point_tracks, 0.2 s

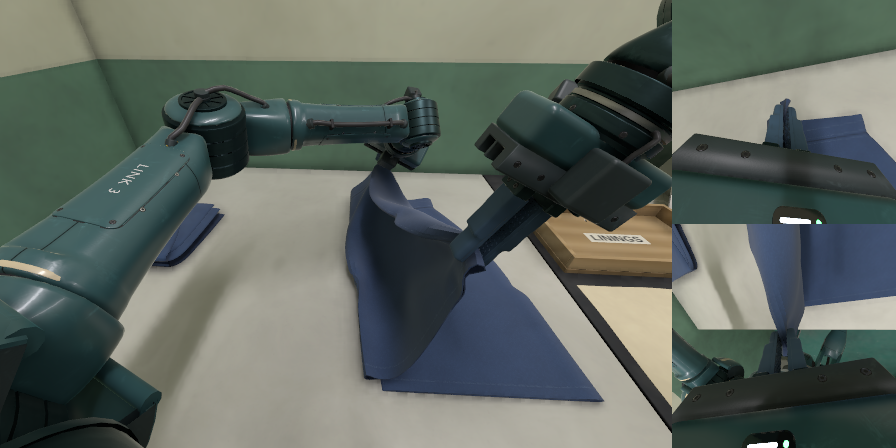R 126 23 261, -43 70 56, 90 39 21, 10. L 107 -153 649, -10 1 100, 89 46 8, 5. Base. Head 26 37. Camera 1206, 0 -80 -60
0: (596.6, 132.8, 0.193)
1: (459.1, 242.3, 0.257)
2: (485.0, 254.3, 0.264)
10: (398.9, 140.2, 0.530)
11: (386.8, 158.8, 0.650)
12: (377.2, 153.6, 0.648)
base: (0.000, 0.000, 0.000)
head: (0.450, 0.648)

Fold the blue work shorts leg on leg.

0: (618.6, 151.1, 0.198)
1: (477.0, 252.7, 0.262)
2: (497.7, 263.1, 0.268)
10: (403.2, 143.8, 0.533)
11: (389.9, 161.0, 0.654)
12: (381.1, 156.1, 0.652)
head: (0.448, 0.650)
